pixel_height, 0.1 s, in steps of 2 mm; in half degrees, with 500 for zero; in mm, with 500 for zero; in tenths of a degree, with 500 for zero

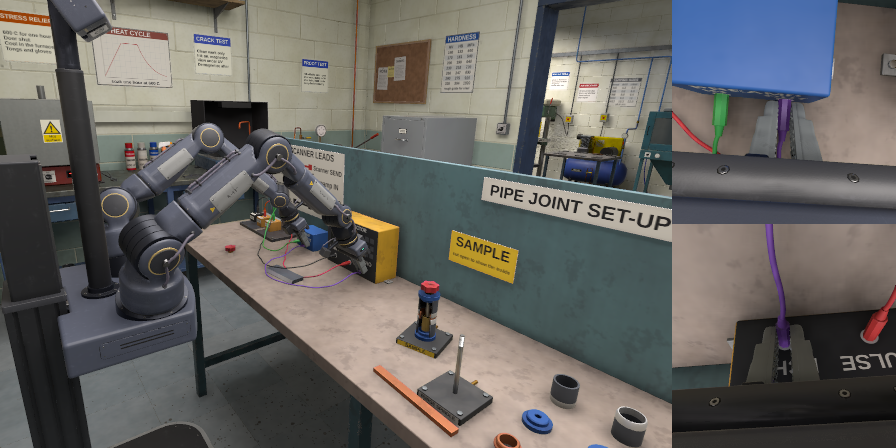R 96 508 1222, 38 87 31, -62 -1 79, 10. L -106 517 1486, 38 87 30, 61 0 -79, 10. Base. Camera 1401, 1 28 96, 100 -3 0

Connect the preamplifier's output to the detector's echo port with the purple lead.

R361267446500500499524 L304242442500500500524 B499500500
